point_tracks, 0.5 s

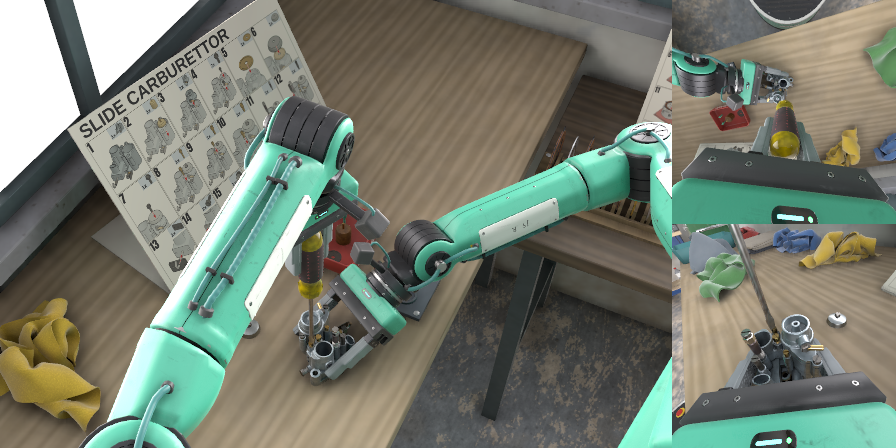R -25 180 1206, -73 68 4, -55 -63 55, 75. L -35 39 1024, -4 61 79, -78 48 -41, 31. Base. Camera 1053, -1 -65 -76
0: (378.9, 291.6, 1.201)
1: (335.8, 372.3, 1.180)
2: (299.8, 325.3, 1.232)
10: (307.4, 191.9, 0.929)
11: (289.3, 265.2, 1.014)
12: (322.3, 244.5, 1.035)
base: (0.000, 0.000, 0.000)

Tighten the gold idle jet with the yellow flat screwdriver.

0: (378.9, 291.5, 1.201)
1: (333.9, 369.8, 1.183)
2: (301.6, 327.6, 1.230)
10: (308.3, 186.7, 0.926)
11: (300.1, 256.0, 1.015)
12: (311.3, 246.4, 1.025)
